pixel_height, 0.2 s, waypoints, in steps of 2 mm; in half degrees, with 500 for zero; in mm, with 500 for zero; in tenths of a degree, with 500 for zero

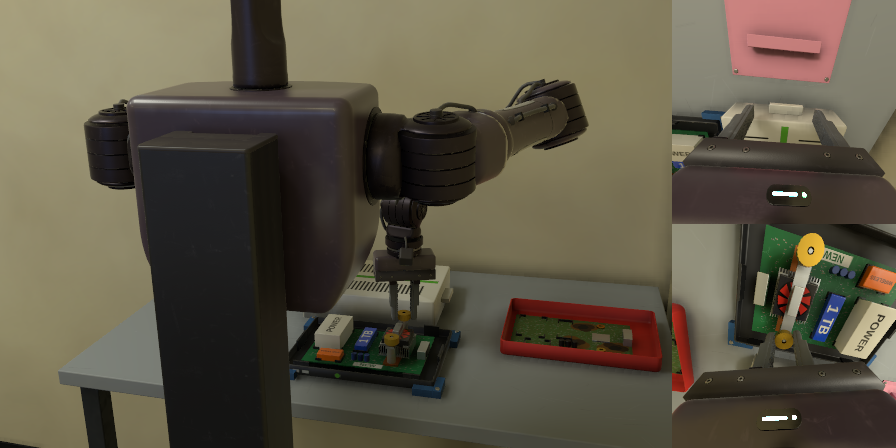R 111 589 1310, 0 100 0, -100 0 -4, 25. L -80 579 1561, 0 100 0, 29 0 96, 85. Base. Camera 1503, -1 30 95, 100 3 0

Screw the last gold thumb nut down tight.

R403311456500555500494 L307263461499500500500 B500500500
